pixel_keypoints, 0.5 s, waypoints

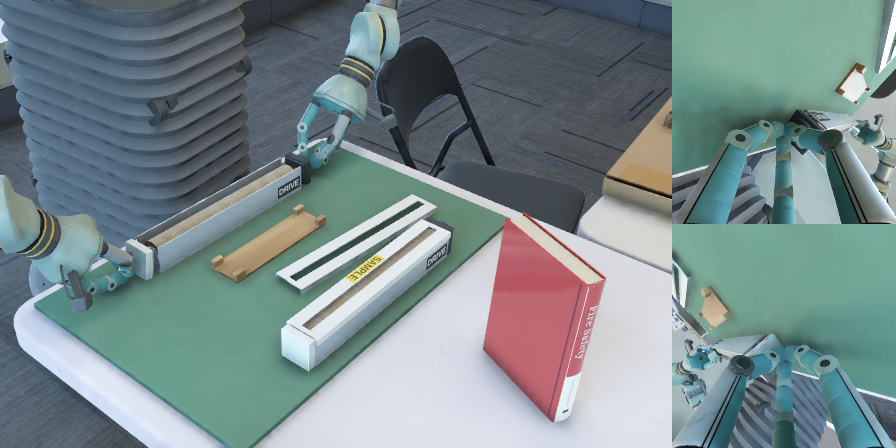R -298 63 1119, 42 31 85, -91 11 40, 0, tips 0 -5 147, 7 4 148, -8 5 147. L -40 -112 1381, -45 89 -3, 44 20 -87, 0, tips 0 7 146, 7 -4 147, -6 -4 147. Camera 727, 2 -82 -57

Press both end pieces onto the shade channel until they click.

R238518511t500504497i493496496m505497497 L500315491472409489465406492t500497499i496502497m505502497
